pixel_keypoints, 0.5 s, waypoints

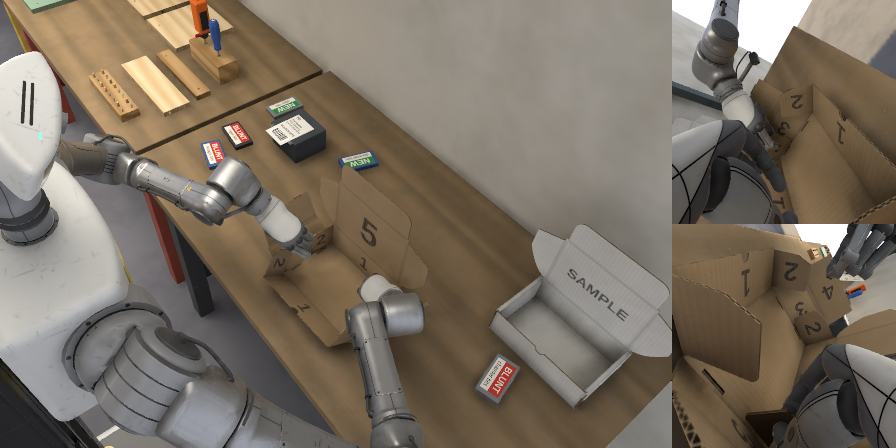R 108 186 1322, 31 35 88, -62 -62 47, 0, tips 19 44 122, 19 57 123, 7 48 68, -11 47 60. L -85 53 1325, 31 36 88, -70 -54 47, 11, tips 17 -32 122, 18 -70 123, 7 -47 80, -11 -44 71. Base. Camera 1176, 3 -64 -77

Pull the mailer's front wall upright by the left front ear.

R532603502549627502543618502t502520490i504482489r500500500 L422512508443527508453541506t500500500i500500500m500500500r500500500 B500500500
